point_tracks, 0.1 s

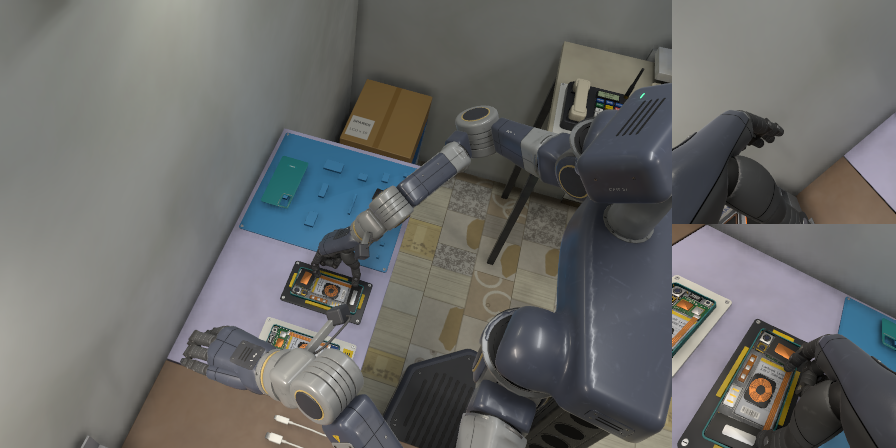R 0 117 1324, 2 78 63, -94 -19 27, 49, tips 15 3 124, 15 90 125, 6 44 75, -10 40 66, -22 39 60. L -153 206 900, -26 42 87, 84 55 -1, 96, tips 15 12 123, 21 -106 124, 4 -106 125, -12 -107 122, -28 -104 102. Base. Camera 2029, 4 -55 -84
0: (334.0, 234.2, 1.249)
1: (349.9, 279.4, 1.315)
2: (320.6, 272.6, 1.334)
3: (0.015, 0.003, 0.124)
4: (0.015, 0.090, 0.125)
5: (0.006, 0.044, 0.075)
6: (-0.010, 0.040, 0.066)
7: (-0.022, 0.039, 0.060)
10: (243.5, 340.4, 0.796)
11: (265.4, 381.5, 0.899)
12: (200.8, 339.1, 0.901)
13: (0.015, 0.012, 0.123)
14: (0.021, -0.106, 0.124)
15: (0.004, -0.106, 0.125)
16: (-0.012, -0.107, 0.122)
17: (-0.028, -0.104, 0.102)
base: (0.000, 0.000, 0.000)

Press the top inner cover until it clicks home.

0: (334.4, 235.3, 1.253)
1: (350.3, 280.3, 1.319)
2: (321.0, 273.5, 1.337)
7: (-0.021, 0.039, 0.060)
10: (243.6, 340.4, 0.796)
11: (265.5, 381.6, 0.899)
12: (200.9, 339.2, 0.901)
